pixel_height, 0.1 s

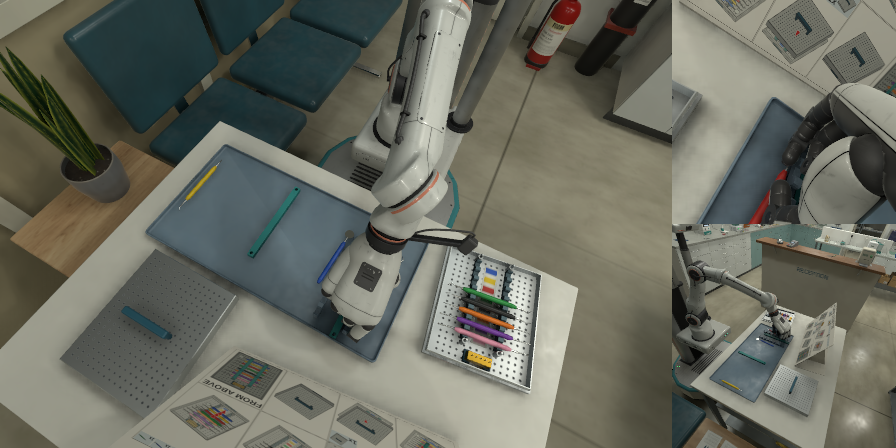R 89 672 178, 7 99 13, -48 15 -87, 8, tips 24 45 155, 25 88 157, 9 61 106, -14 58 93, -31 55 85. Base. Camera 682, 4 88 47, 100 -4 0

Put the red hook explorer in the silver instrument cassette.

R368301009500500500501t500500501i500500500m500500500r500500499l500500500 B500500500
